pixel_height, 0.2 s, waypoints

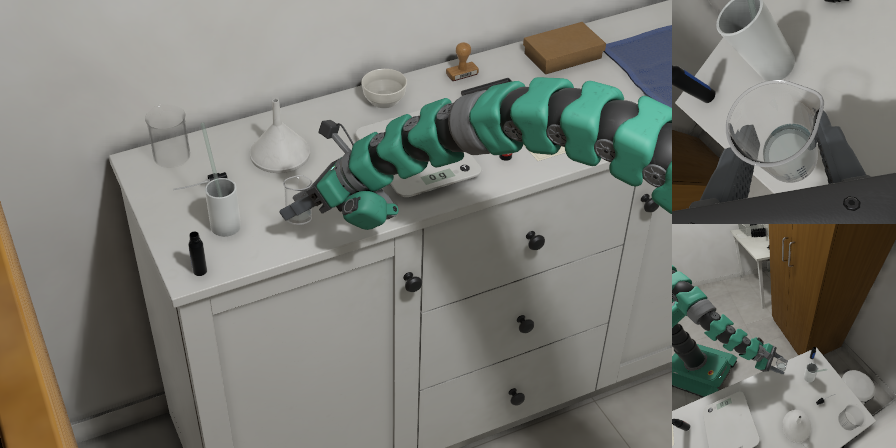R -113 1268 1428, -76 63 14, 35 22 91, 45. Camera 1339, -2 68 74, 100 3 0

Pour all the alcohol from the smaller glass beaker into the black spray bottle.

R275210084487512503484
